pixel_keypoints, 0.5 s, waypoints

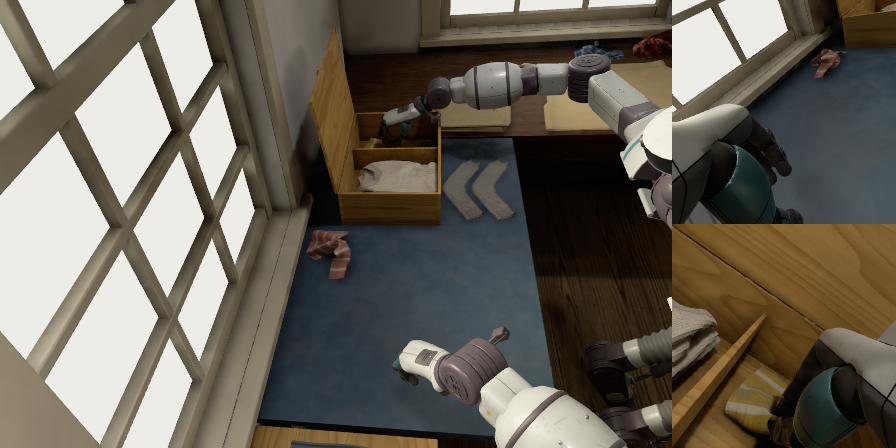R 191 -279 1922, -14 70 70, -98 -20 0, 0, tips 20 42 154, 26 61 154, 6 60 154. L 192 319 1113, 22 62 75, 78 35 -51, 40, tips 21 -28 153, 30 -88 155, 6 -88 155. Base. Camera 1156, -11 -73 -67

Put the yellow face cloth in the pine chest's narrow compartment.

R560339501558382501552381501t504530488i503483493m501492496 L587693500606743499579719501t500500500i500500500m500500500
